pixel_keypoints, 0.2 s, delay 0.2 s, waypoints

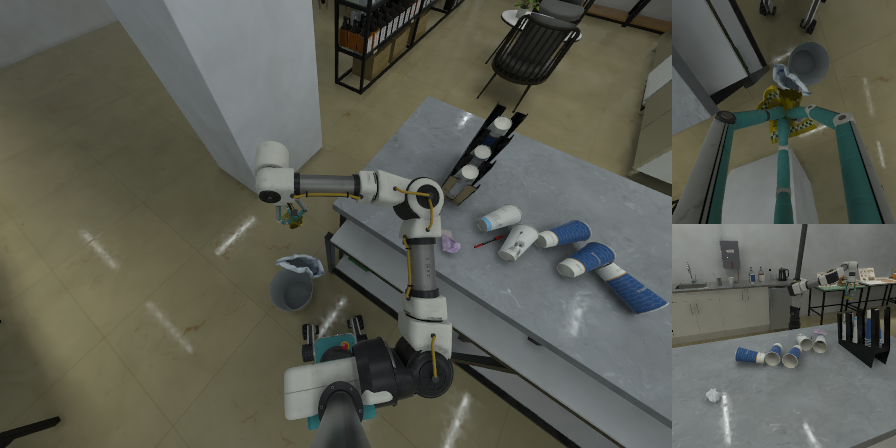R -153 -18 798, 0 45 89, -100 -3 2, 3, tips 0 -4 200, 5 7 199, -10 5 200. Base. Head -9 63. Camera 1764, 0 -45 -89

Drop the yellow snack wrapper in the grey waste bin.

R448472525460497521450498522t500513495i488489494m516492493 B500500501 E500499
